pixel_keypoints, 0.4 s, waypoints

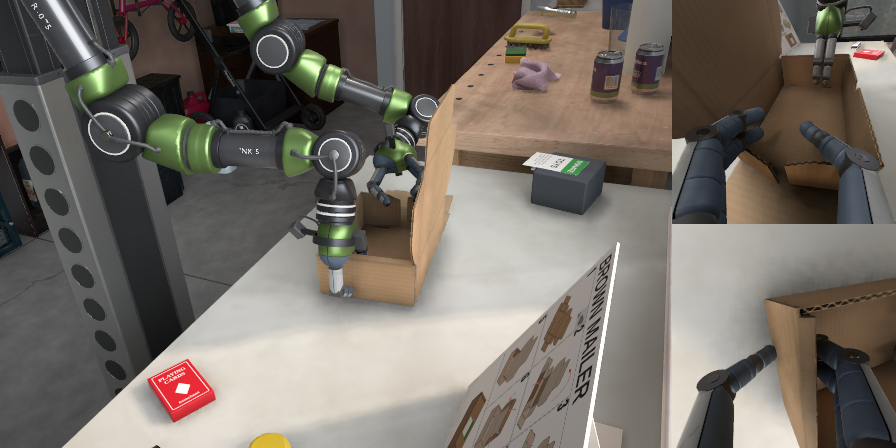R 25 100 997, 19 68 71, 33 -72 61, 16, tips 0 -16 143, 12 17 146, -12 18 146. L 125 -53 1148, 3 74 -67, -96 21 19, 38, tips 0 26 145, 12 -29 147, -12 -30 146. Base. Camera 607, -8 -87 -49

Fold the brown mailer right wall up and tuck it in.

R510501537513596513518585507t500504499i500497499m500496499 L555402503545468503577456502t500503500i500500500m500501500
